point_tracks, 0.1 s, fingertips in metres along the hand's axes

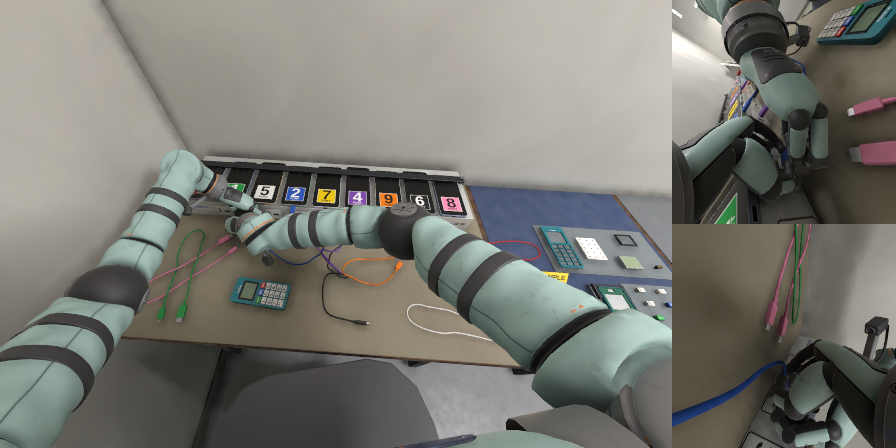R -247 -7 669, 2 -19 98, -100 -7 1, 0, tips 19 35 86, 16 47 88, 5 38 52. L -241 -19 680, 2 47 88, -99 -8 6, 5, tips 15 -27 91, 15 -52 92, 5 -37 52. Base. Head -9 46. Camera 1329, 3 -58 -81
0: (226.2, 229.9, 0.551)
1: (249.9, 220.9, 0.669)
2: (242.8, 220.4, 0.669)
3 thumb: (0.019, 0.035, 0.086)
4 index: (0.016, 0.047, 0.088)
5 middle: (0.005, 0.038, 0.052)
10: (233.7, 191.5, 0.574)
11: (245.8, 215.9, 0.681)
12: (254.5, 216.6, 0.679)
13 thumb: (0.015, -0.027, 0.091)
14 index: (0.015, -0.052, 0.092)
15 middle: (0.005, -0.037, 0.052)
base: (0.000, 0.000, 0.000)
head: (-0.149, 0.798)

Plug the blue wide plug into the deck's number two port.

0: (230.3, 227.2, 0.559)
1: (253.4, 218.6, 0.677)
2: (246.4, 218.1, 0.677)
3 thumb: (0.017, 0.042, 0.084)
4 index: (0.018, 0.037, 0.085)
5 middle: (0.005, 0.038, 0.053)
10: (234.8, 190.6, 0.577)
11: (247.4, 215.2, 0.683)
12: (254.3, 215.8, 0.682)
13 thumb: (0.017, -0.042, 0.083)
14 index: (0.017, -0.039, 0.084)
